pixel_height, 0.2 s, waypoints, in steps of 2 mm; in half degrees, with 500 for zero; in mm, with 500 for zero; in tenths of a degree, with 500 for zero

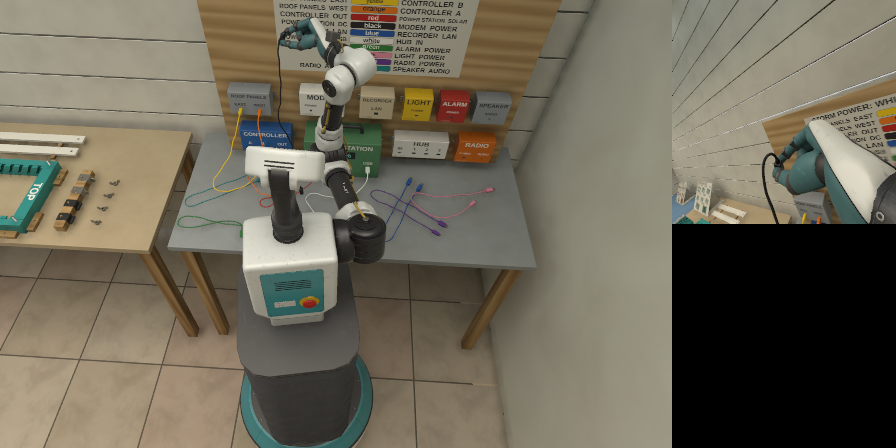R -120 644 1075, -93 31 20, 6 -41 91, 1, tips 15 35 124, 16 57 126, 7 45 63, -10 43 57, -22 41 52. Base. Camera 2168, 1 80 60, 100 -1 0

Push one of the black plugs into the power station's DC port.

R272038760498496500499t502509497i501490497m500500501r500500500l501500499 B500500500
